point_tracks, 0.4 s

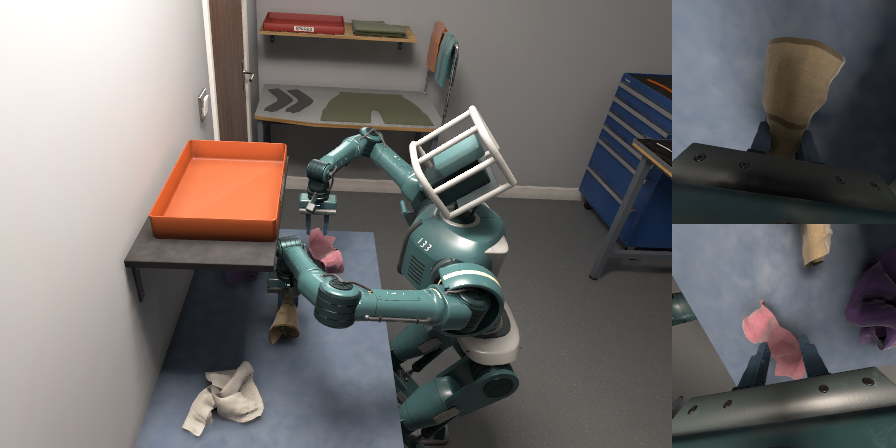R -60 20 1530, -6 83 55, -100 -5 -4, 41. L -134 236 1369, -7 83 55, -100 -5 -5, 26. Base. Camera 1028, 6 -83 -56
0: (317.3, 196.5, 1.463)
1: (325.5, 230.0, 1.531)
2: (306.1, 229.1, 1.529)
10: (287.7, 274.0, 1.303)
11: (278.9, 306.8, 1.368)
12: (295.3, 307.5, 1.370)
base: (0.000, 0.000, 0.000)

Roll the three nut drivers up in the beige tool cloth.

0: (317.3, 196.5, 1.463)
1: (325.5, 230.0, 1.531)
2: (306.2, 229.0, 1.529)
10: (278.2, 276.8, 1.286)
11: (271.5, 309.8, 1.351)
12: (284.5, 310.4, 1.353)
